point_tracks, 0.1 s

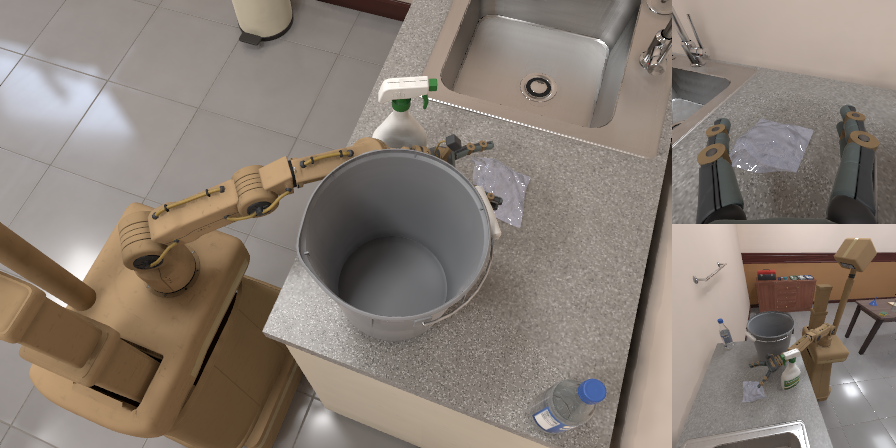R 283 -93 1071, 98 13 16, -4 88 -47, 106, tips 0 -64 122, 10 62 123, -10 62 123. Camera 1961, -7 -42 -90
0: (426.8, 163.1, 1.052)
1: (486.3, 144.4, 1.101)
2: (492.3, 202.2, 1.041)
3: (0.000, -0.064, 0.122)
4: (0.010, 0.062, 0.123)
5: (-0.010, 0.062, 0.123)

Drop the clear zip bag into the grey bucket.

0: (429.3, 174.6, 1.086)
1: (485.4, 153.4, 1.137)
2: (494.1, 210.0, 1.078)
3: (0.000, -0.063, 0.122)
